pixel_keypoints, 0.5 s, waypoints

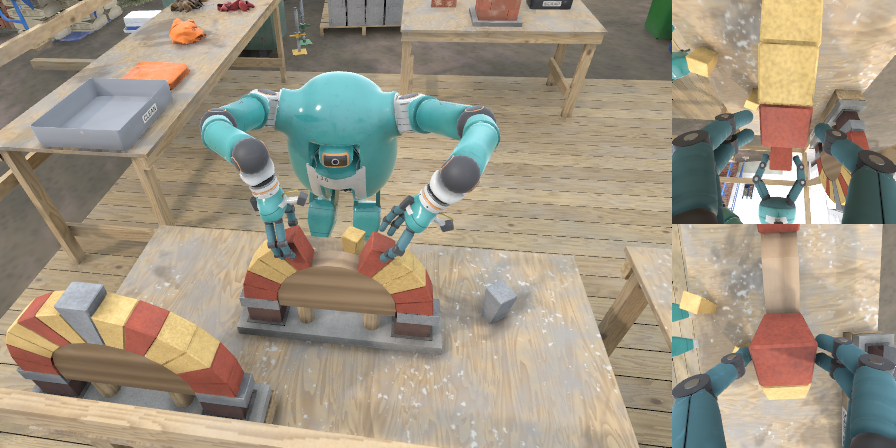R -105 38 1008, 27 74 62, -15 67 -73, 68, tips 0 -43 145, 12 42 147, -12 42 147. L 113 40 965, -51 57 65, -15 69 -71, 67, tips 0 43 145, 12 -42 146, -12 -42 147. Base. Camera 1795, -4 -73 -68

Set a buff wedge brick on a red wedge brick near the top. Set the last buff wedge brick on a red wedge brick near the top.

R418415508436458514433497506t500496500i500504500m500504500 L592436526553499538565457535t500505500i500495500m500495500 B500500500
